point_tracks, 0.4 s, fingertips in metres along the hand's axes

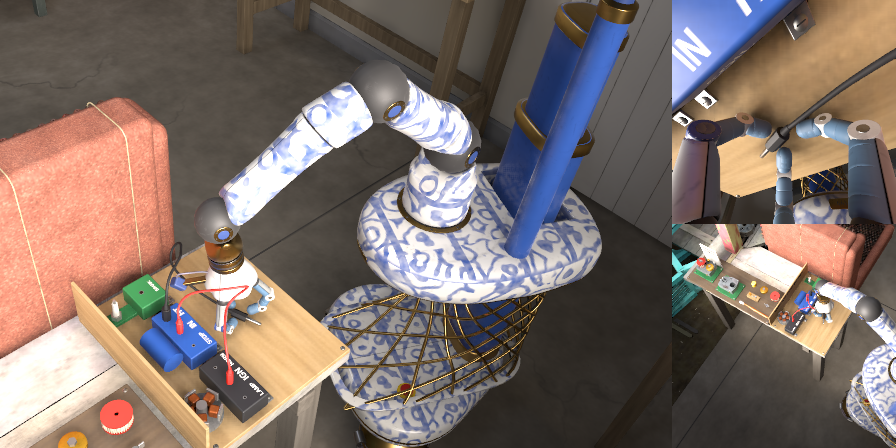R -179 168 1322, 4 69 72, 33 -69 64, 31, tips 0 -23 132, 20 12 132, -20 12 132. Camera 1787, 11 -71 -70
0: (228.6, 272.1, 1.236)
1: (232.2, 324.5, 1.306)
2: (243.7, 303.3, 1.339)
3 thumb: (0.000, -0.023, 0.132)
4 index: (0.020, 0.012, 0.132)
5 middle: (-0.020, 0.012, 0.132)

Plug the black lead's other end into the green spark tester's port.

0: (228.7, 272.3, 1.236)
1: (233.5, 322.4, 1.310)
2: (242.6, 305.7, 1.336)
3 thumb: (0.000, -0.017, 0.132)
4 index: (0.016, 0.009, 0.132)
5 middle: (-0.016, 0.010, 0.132)
